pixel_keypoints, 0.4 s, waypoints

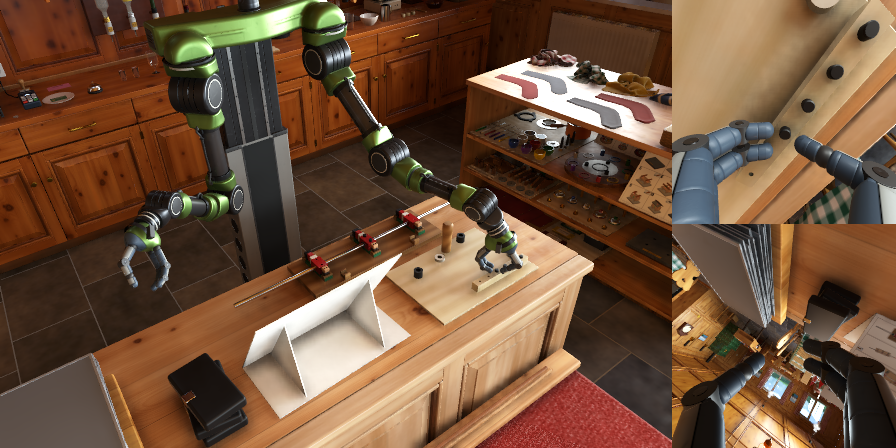R -460 141 1264, 19 91 -35, 64 15 75, 41, tips 0 -30 145, 12 29 147, -12 29 147. L 484 143 1579, 6 81 58, 90 21 -38, 20, tips 0 19 129, 12 -18 131, -12 -18 131. Base. Camera 1967, -6 -81 -58

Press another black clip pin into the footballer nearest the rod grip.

R307518500298585500321588500t500499500i500500501m500500501 L663525503665575503651570503t500500500i500500500m500500500 B500500500
